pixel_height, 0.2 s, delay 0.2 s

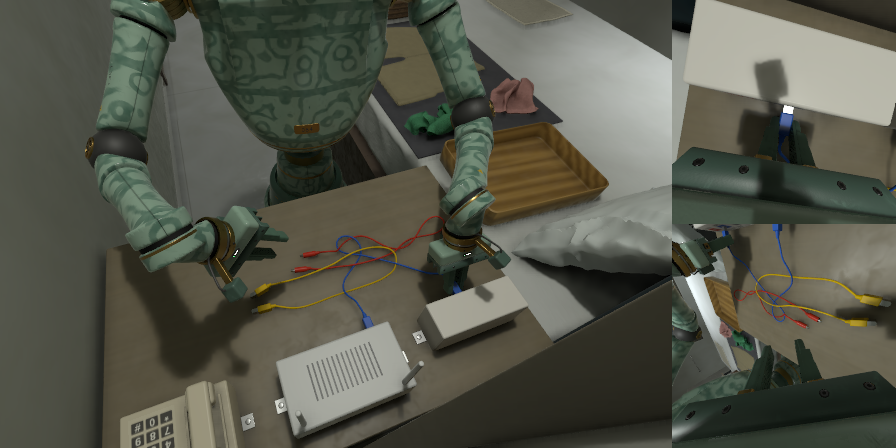R -101 531 329, 54 74 42, -58 68 -45, 31. L 261 659 313, 11 94 -32, -94 0 -34, 15. Base. Camera 702, 2 82 58, 100 -2 0

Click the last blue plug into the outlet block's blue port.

R274244171500500500500 L455289042500500500485 B500500500
